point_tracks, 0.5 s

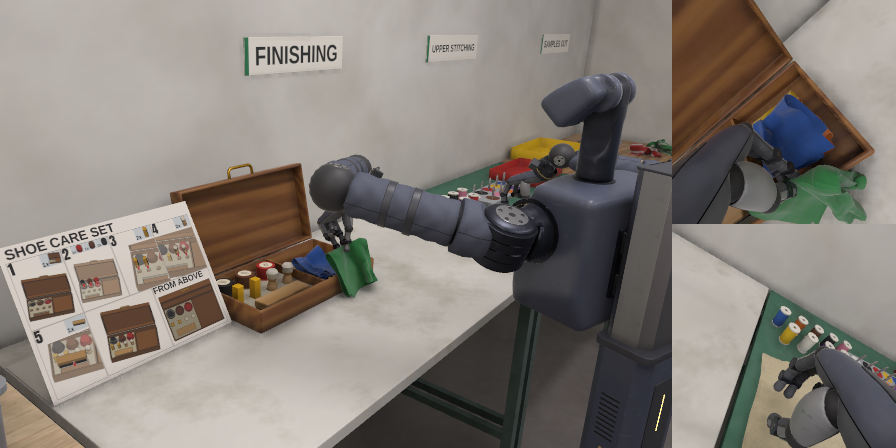R 548 -51 1862, -15 93 34, -61 -35 71, 25, tips 15 27 124, 24 67 125, 6 67 125, -10 40 66, -22 39 59. L 19 59 1562, 19 97 14, 75 -5 -66, 0, tips 13 -36 125, 24 -48 125, 7 -51 126, -10 -43 56, -22 -42 51. Base. Camera 680, 3 -94 -33
0: (521.3, 169.5, 1.822)
1: (517.4, 209.1, 1.846)
2: (505.6, 204.2, 1.878)
3: (0.015, 0.027, 0.124)
4: (0.024, 0.067, 0.125)
5: (0.006, 0.067, 0.125)
6: (-0.010, 0.040, 0.066)
7: (-0.022, 0.039, 0.059)
10: (333.6, 200.8, 1.546)
11: (345.4, 245.7, 1.556)
12: (339.6, 245.9, 1.569)
13: (0.013, -0.036, 0.125)
14: (0.024, -0.048, 0.125)
15: (0.007, -0.051, 0.126)
16: (-0.010, -0.043, 0.056)
17: (-0.022, -0.042, 0.051)
base: (0.000, 0.000, 0.000)

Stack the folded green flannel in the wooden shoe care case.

3: (0.015, 0.027, 0.125)
5: (0.007, 0.067, 0.126)
7: (-0.021, 0.039, 0.059)
10: (322.3, 200.9, 1.570)
11: (333.4, 245.1, 1.582)
12: (327.7, 245.2, 1.595)
13: (0.020, -0.079, 0.103)
14: (0.017, -0.030, 0.116)
15: (0.003, -0.030, 0.113)
17: (-0.021, -0.041, 0.051)
base: (0.000, 0.000, -0.001)
